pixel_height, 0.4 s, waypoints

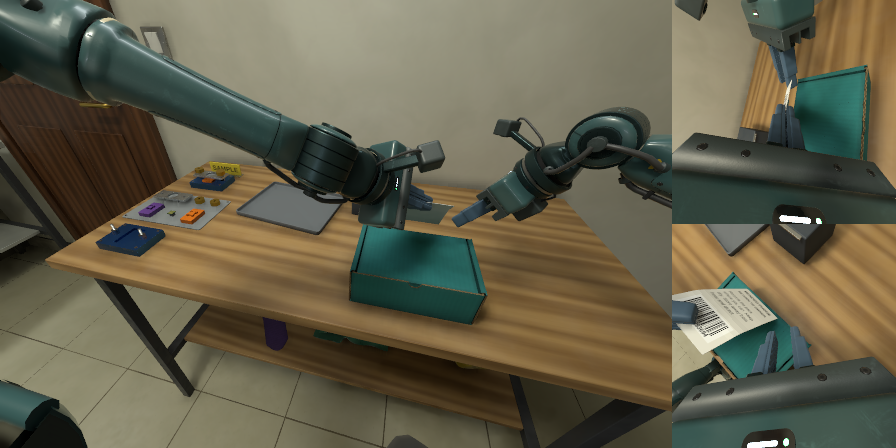R 233 265 396, -38 82 44, 75 0 66, 20. L 141 219 366, 74 52 43, -17 76 -63, 0. Base. Camera 410, 0 58 81, 100 0 0

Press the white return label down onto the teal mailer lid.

R456217142500499500500 L421218165500501500499 B500500500
